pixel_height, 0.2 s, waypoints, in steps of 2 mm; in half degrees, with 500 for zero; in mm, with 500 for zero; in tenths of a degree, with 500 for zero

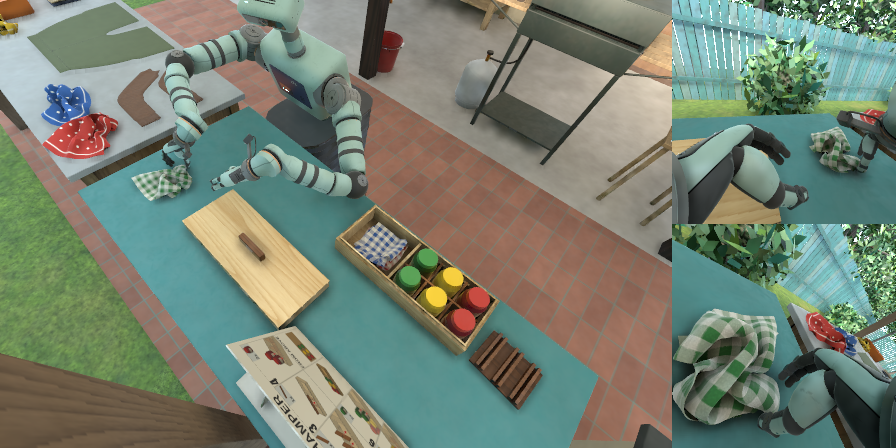R -493 836 783, 0 100 0, -99 0 14, 46, tips 13 10 104, 18 69 105, 3 69 106. L -306 756 662, -56 64 53, 65 -5 76, 40, tips 13 -13 105, 18 -65 105, 4 -65 105. Base. Camera 1646, 6 83 55, 100 -7 0

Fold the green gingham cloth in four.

R179165400500500500499t500500500i500500500m500499500 L224176445498502504500t500500500i500500500m500500500 B500500500
